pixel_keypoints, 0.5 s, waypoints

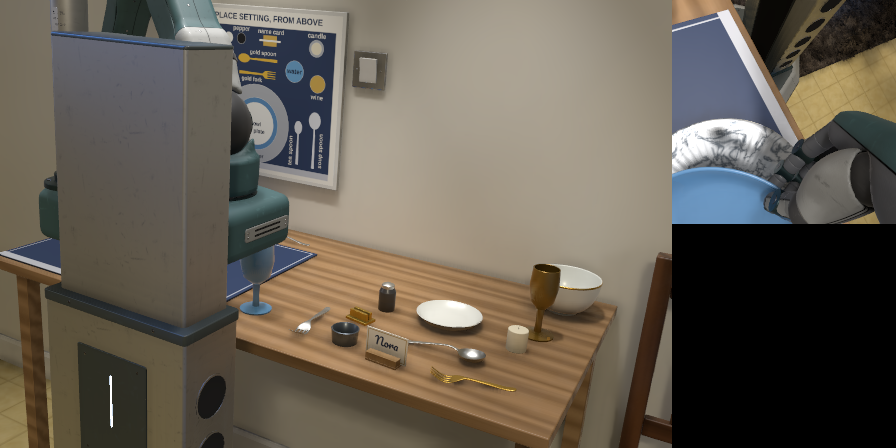R -434 -28 1513, 6 61 79, -17 78 -60, 0, tips 15 45 123, 21 58 124, 4 60 124. Base. Camera 583, 6 -95 -29

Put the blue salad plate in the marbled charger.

R276439514295489514292500514t504523489i499487495m500495498 B500500500
